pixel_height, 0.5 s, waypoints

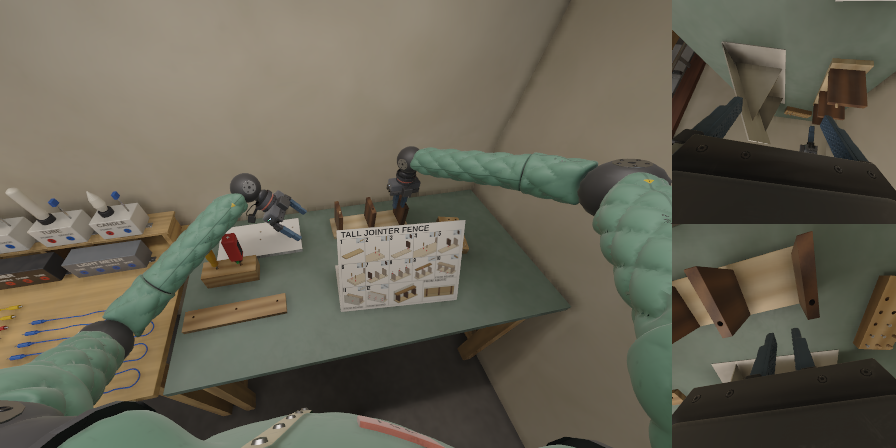R 251 694 738, 0 100 0, 98 0 19, 22. L -122 630 576, 70 71 -4, 6 0 100, 110. Base. Camera 860, 0 74 67, 100 0 0

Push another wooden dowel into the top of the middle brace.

R443209122500500500500 L299223230 B500500500
